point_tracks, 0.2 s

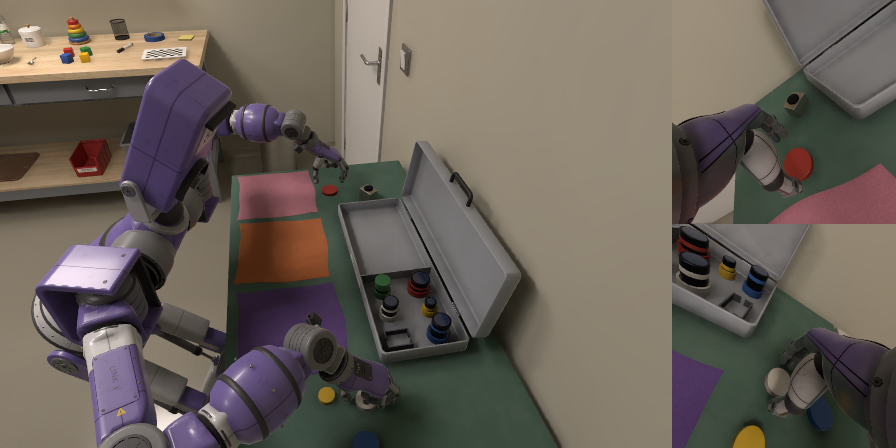R 61 344 827, 0 77 64, 100 0 0, 57, tips 15 11 124, 24 83 125, 6 83 125, -10 40 66. L -22 -149 1371, -1 77 63, -99 10 -13, 68, tips 15 -5 125, 23 -88 125, 7 -88 125, -10 -40 66. Base. Camera 1613, 0 -77 -64
0: (368.8, 362.0, 0.750)
1: (346.3, 395.1, 0.827)
2: (384.6, 395.1, 0.827)
3: (0.015, 0.011, 0.124)
4: (0.024, 0.083, 0.125)
5: (0.006, 0.083, 0.125)
6: (-0.010, 0.040, 0.066)
10: (328.2, 145.7, 1.295)
11: (315.2, 179.2, 1.365)
12: (341.4, 176.9, 1.377)
13: (0.015, -0.005, 0.125)
14: (0.023, -0.088, 0.125)
15: (0.007, -0.088, 0.125)
16: (-0.010, -0.040, 0.066)
base: (0.000, 0.000, 0.000)

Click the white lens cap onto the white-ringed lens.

0: (368.9, 363.3, 0.753)
1: (346.5, 396.2, 0.829)
2: (384.7, 396.2, 0.830)
10: (328.2, 145.8, 1.295)
11: (315.3, 179.2, 1.365)
12: (341.4, 176.9, 1.377)
13: (0.015, -0.005, 0.124)
14: (0.023, -0.087, 0.125)
15: (0.007, -0.089, 0.125)
16: (-0.010, -0.041, 0.066)
